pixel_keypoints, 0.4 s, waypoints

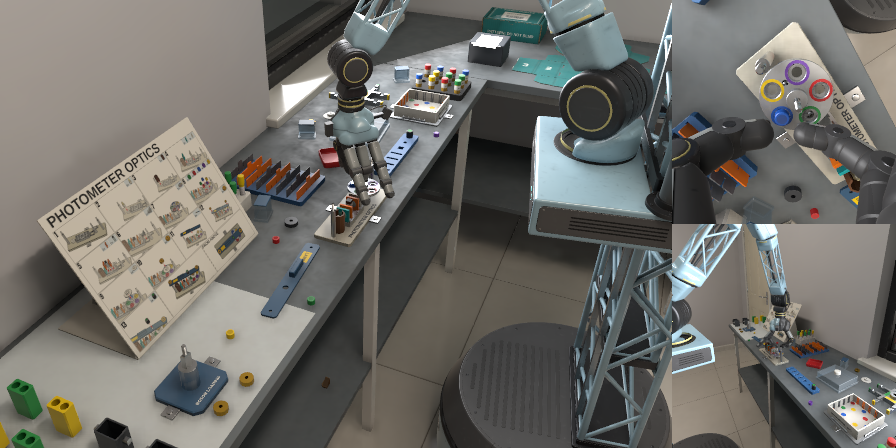R 42 -115 1576, 4 81 58, 42 51 -75, 17, tips 0 -21 158, 30 122 160, 0 19 160, -30 122 160. Base. Camera 888, -1 -82 -58

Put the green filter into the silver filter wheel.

R512337465510402469518414464t500499500i500502498m500500500r500502498 B500500500
